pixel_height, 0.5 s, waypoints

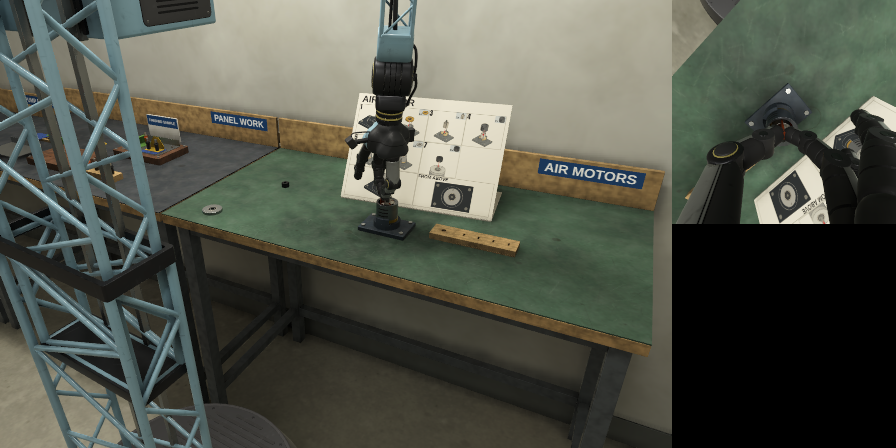R 102 514 1148, -4 99 11, -30 -11 95, 0, tips 0 -12 175, 30 96 176, 0 9 177, -30 95 176. Camera 625, -1 47 88, 100 2 0

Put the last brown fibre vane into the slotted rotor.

R382189110t500501500i500503498m500492497r500505498
